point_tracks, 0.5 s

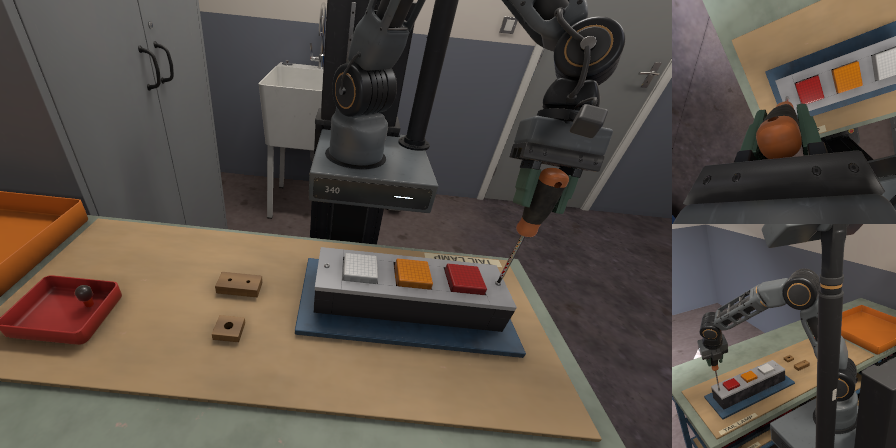R 283 -33 470, -19 96 22, -97 -22 12, 32. Base. Camera 461, 8 -81 -58
0: (567.6, 110.3, 0.444)
1: (558.0, 203.1, 0.467)
2: (518.9, 195.1, 0.473)
base: (0.000, 0.000, 0.000)

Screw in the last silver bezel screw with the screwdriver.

0: (589.8, 118.2, 0.436)
1: (548.9, 205.8, 0.466)
2: (533.8, 199.8, 0.475)
